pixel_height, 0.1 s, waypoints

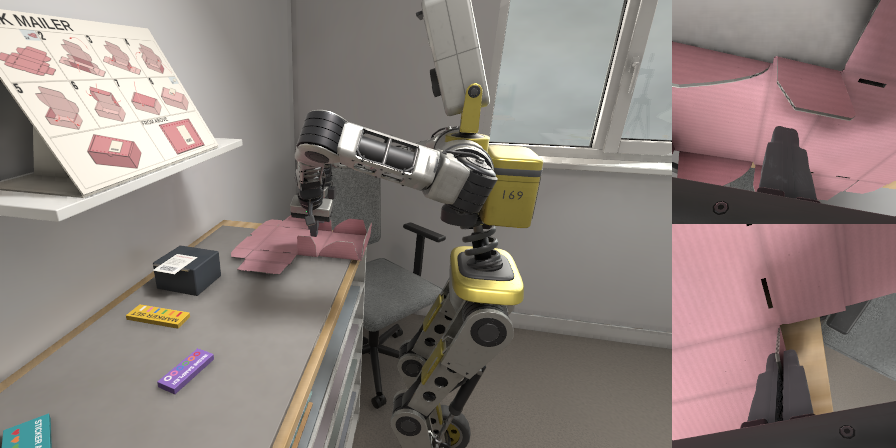R -43 486 1277, -1 100 1, 20 0 98, 2. L -60 464 1108, 4 91 41, -98 -5 20, 0. Base. Camera 543, 0 37 93, 100 -1 0

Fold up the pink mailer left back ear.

R340225056497500500498 L312232087500499502501 B500500500
